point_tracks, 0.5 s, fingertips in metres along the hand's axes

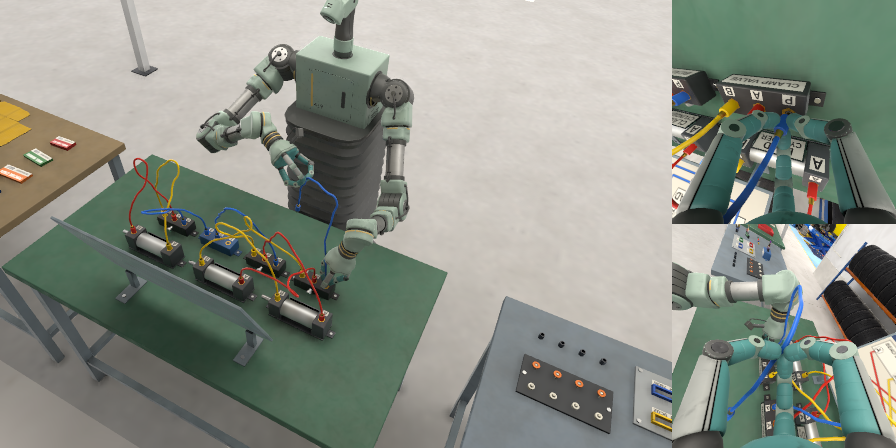R -92 -125 1382, 61 76 -23, -75 44 -50, 2, tips 0 -12 132, 7 5 132, -5 4 132. L -28 180 1459, -40 66 64, 91 24 32, 10, tips 0 12 144, 11 -7 146, -11 -7 146. Base. Camera 1234, 6 -70 -71
0: (280.8, 151.4, 1.409)
1: (307.0, 179.4, 1.387)
2: (301.3, 182.4, 1.377)
3 thumb: (0.000, -0.012, 0.132)
4 index: (0.007, 0.005, 0.132)
5 middle: (-0.005, 0.004, 0.132)
10: (341.6, 257.1, 1.382)
11: (330.3, 281.3, 1.464)
12: (321.6, 279.4, 1.454)
13 thumb: (0.000, 0.012, 0.144)
14 index: (0.011, -0.007, 0.146)
15 middle: (-0.011, -0.007, 0.146)
base: (0.000, 0.000, 0.000)

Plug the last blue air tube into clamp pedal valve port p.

0: (280.8, 151.3, 1.409)
1: (306.8, 179.4, 1.387)
2: (301.5, 182.1, 1.377)
3 thumb: (0.000, -0.008, 0.130)
4 index: (0.002, 0.001, 0.129)
5 middle: (-0.002, 0.001, 0.129)
10: (341.7, 260.8, 1.395)
11: (332.4, 285.0, 1.479)
12: (319.8, 282.3, 1.465)
13 thumb: (0.000, -0.011, 0.131)
14 index: (-0.023, 0.008, 0.119)
15 middle: (0.023, 0.010, 0.118)
